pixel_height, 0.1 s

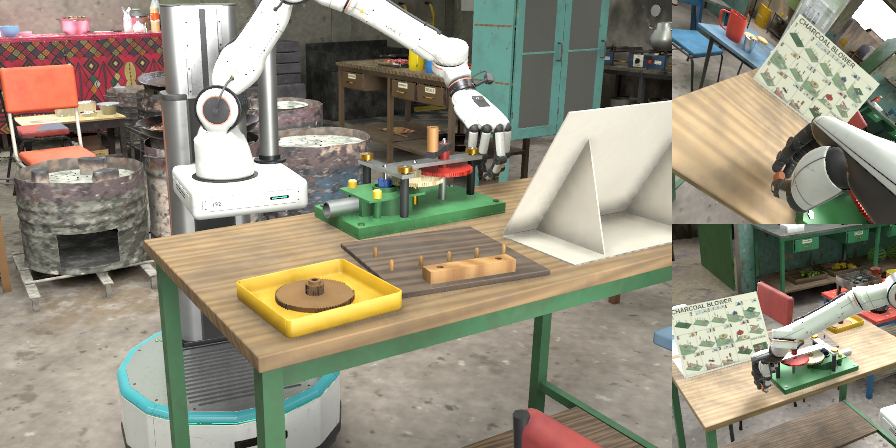R 355 412 1749, -1 100 -1, 48 0 -87, 9, tips 21 51 176, 34 80 178, 9 82 178, -14 58 82, -30 58 74. Base. Camera 440, 0 29 96, 100 1 0

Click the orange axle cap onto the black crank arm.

R478155066500500500491t502520493i498490497m499491496r499501498l500501499 B500500500
